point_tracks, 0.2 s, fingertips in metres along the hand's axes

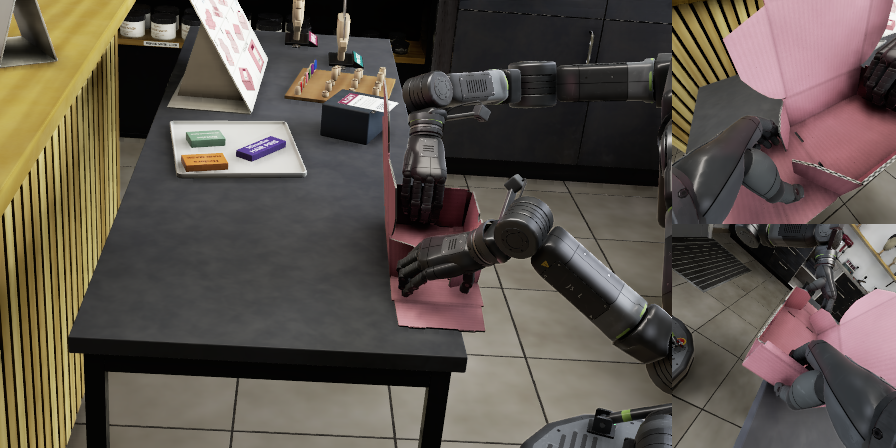R 168 -20 1901, -8 91 42, 1 42 -91, 8, tips 16 42 123, 22 64 124, 4 65 124, -13 65 121, -27 64 109. L 162 91 1668, -4 61 79, 98 19 -10, 73, tips 15 -3 125, 21 -93 125, 4 -90 125, -12 -91 121, -28 -92 108. Base. Camera 1614, 7 -90 -43
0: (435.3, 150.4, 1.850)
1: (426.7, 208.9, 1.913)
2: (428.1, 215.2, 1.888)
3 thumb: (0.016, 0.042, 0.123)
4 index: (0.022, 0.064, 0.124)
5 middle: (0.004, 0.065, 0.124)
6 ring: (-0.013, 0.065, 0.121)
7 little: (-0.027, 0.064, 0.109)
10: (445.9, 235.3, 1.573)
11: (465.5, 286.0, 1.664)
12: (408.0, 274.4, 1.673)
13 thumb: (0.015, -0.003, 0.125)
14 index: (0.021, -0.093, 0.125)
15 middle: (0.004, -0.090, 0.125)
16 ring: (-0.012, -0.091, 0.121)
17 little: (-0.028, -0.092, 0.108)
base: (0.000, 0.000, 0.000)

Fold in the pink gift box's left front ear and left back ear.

0: (434.0, 161.0, 1.858)
1: (426.3, 219.3, 1.919)
2: (427.2, 224.0, 1.901)
3 thumb: (0.021, 0.077, 0.102)
4 index: (0.020, 0.046, 0.118)
5 middle: (0.004, 0.056, 0.121)
6 ring: (-0.013, 0.063, 0.120)
7 little: (-0.027, 0.063, 0.108)
10: (451.6, 231.9, 1.588)
11: (467.0, 280.3, 1.684)
12: (410.7, 272.4, 1.684)
14 index: (0.021, -0.089, 0.125)
